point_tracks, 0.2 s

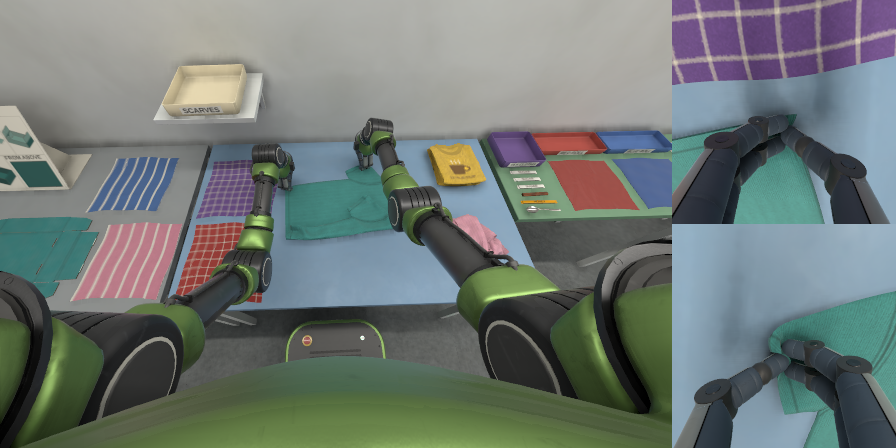R 111 -248 993, 1 49 87, 41 79 -45, 0, tips 0 -4 142, 12 7 144, -12 7 144. L -189 -153 938, 0 49 87, 22 -85 48, 0, tips 0 6 147, 12 -5 147, -12 -5 147. Base. Camera 1531, 0 -48 -88
0: (364.2, 141.3, 0.888)
1: (360.2, 162.4, 0.997)
2: (362.4, 165.6, 0.988)
3: (0.000, -0.004, 0.142)
4: (0.012, 0.007, 0.144)
5: (-0.012, 0.007, 0.144)
10: (281.5, 163.0, 0.834)
11: (288.1, 182.6, 0.943)
12: (286.5, 186.5, 0.933)
13: (0.000, 0.006, 0.147)
14: (0.012, -0.005, 0.147)
15: (-0.012, -0.005, 0.147)
base: (0.000, 0.000, 0.000)

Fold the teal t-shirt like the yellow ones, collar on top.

0: (364.2, 141.5, 0.889)
1: (360.2, 162.5, 0.998)
2: (362.4, 165.7, 0.989)
3: (0.000, 0.003, 0.139)
4: (0.012, 0.001, 0.142)
5: (-0.012, 0.001, 0.142)
10: (281.8, 163.8, 0.837)
11: (288.4, 183.3, 0.946)
12: (286.7, 187.2, 0.936)
13: (0.000, -0.001, 0.144)
14: (0.012, -0.001, 0.147)
15: (-0.012, 0.001, 0.146)
